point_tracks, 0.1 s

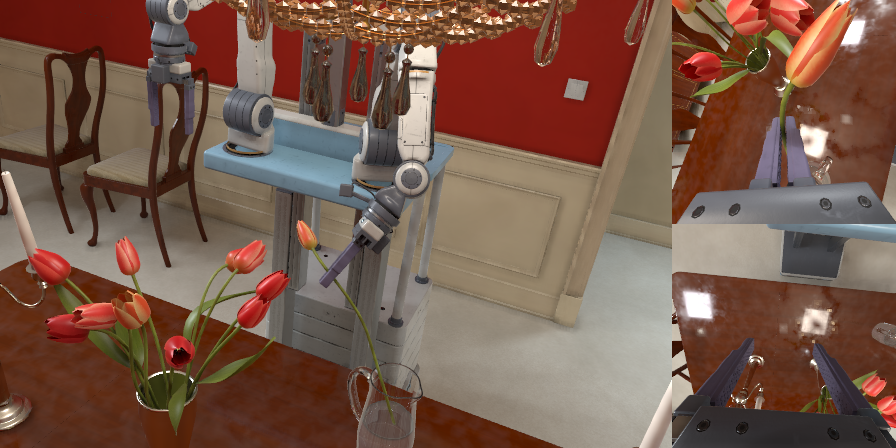R -359 -218 1290, -9 89 45, 91 26 -32, 80. L -18 104 1105, -65 76 8, -3 -14 99, 5. Camera 1000, 9 -89 -45
0: (168.9, 68.1, 1.236)
1: (152.3, 118.7, 1.306)
2: (189.8, 128.1, 1.274)
10: (367.3, 230.0, 1.096)
11: (325.5, 277.1, 1.118)
12: (325.8, 280.2, 1.093)

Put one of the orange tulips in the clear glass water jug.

0: (168.9, 68.0, 1.236)
1: (152.3, 118.7, 1.306)
2: (189.8, 128.0, 1.274)
10: (369.2, 254.7, 1.118)
11: (328.5, 300.7, 1.140)
12: (328.8, 304.4, 1.114)
